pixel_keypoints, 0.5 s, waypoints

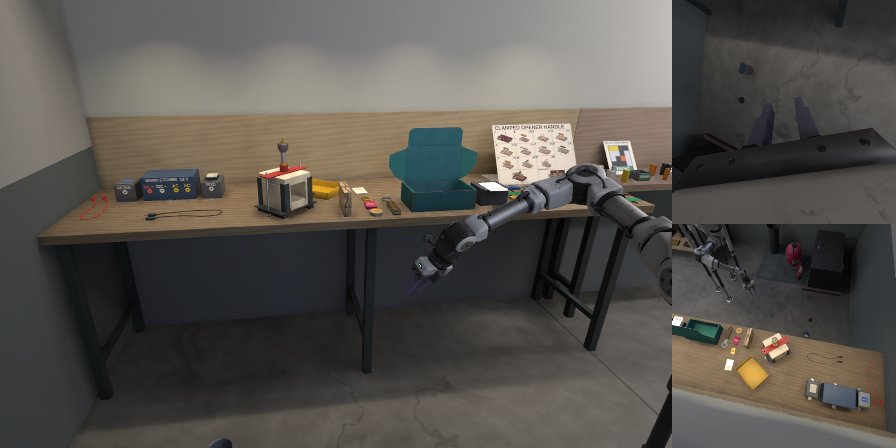R 229 192 1187, -45 71 54, 79 2 62, 29. Base. Camera 1366, 0 -92 -38

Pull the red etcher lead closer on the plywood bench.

R603495457
